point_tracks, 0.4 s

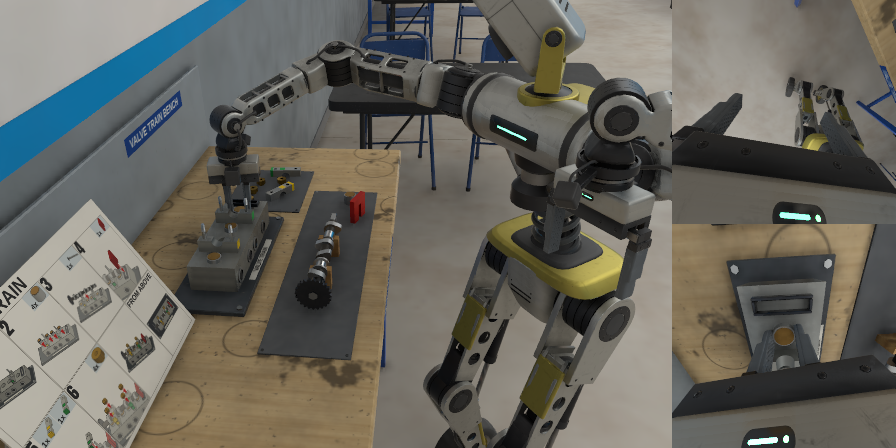R -223 -39 1400, 4 86 51, 100 -6 2, 28. L 325 52 787, 4 86 50, -46 -43 77, 110. Base. Camera 745, -4 -86 -50
0: (231.9, 158.5, 1.339)
1: (227.9, 206.8, 1.399)
2: (249.0, 205.6, 1.400)
10: (602.8, 180.3, 0.727)
11: (548.6, 240.7, 0.837)
12: (627.4, 289.4, 0.737)
base: (0.000, 0.000, 0.000)

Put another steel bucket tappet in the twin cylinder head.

0: (231.9, 159.5, 1.340)
1: (224.8, 207.9, 1.400)
2: (251.9, 206.4, 1.401)
10: (602.6, 180.1, 0.727)
11: (548.5, 240.5, 0.838)
12: (627.2, 289.2, 0.737)
